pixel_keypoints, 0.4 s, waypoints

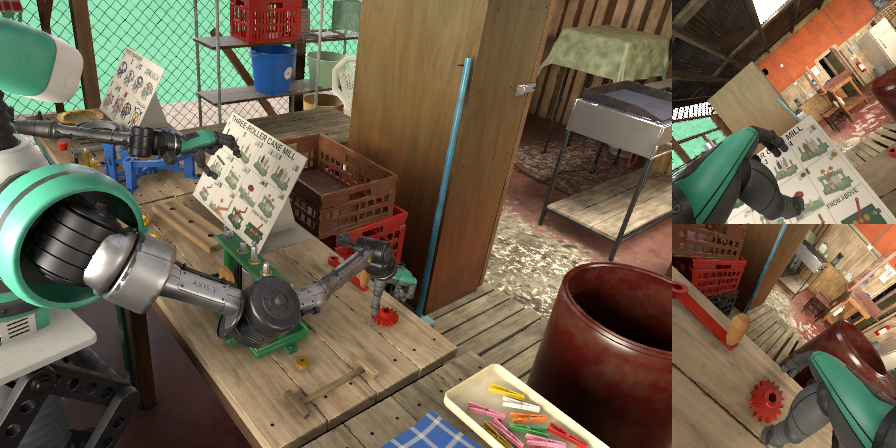R 124 188 1295, -7 87 48, 70 -30 65, 82, tips 15 -1 125, 24 95 126, 6 95 126, -10 40 66, -21 39 60. L -290 -157 1422, 45 54 71, -68 72 -11, 66, tips 15 -7 125, 23 -87 126, 6 -87 125, -10 -40 66, -22 -39 60. Base. Camera 840, 8 -87 -49

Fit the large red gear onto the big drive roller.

R555571513536648508560617517t500500500i500500500m500500500r501500500l500500500 L360364500376428500401390500t500500500i500500500m500499501r500501499l500500500 B500500500
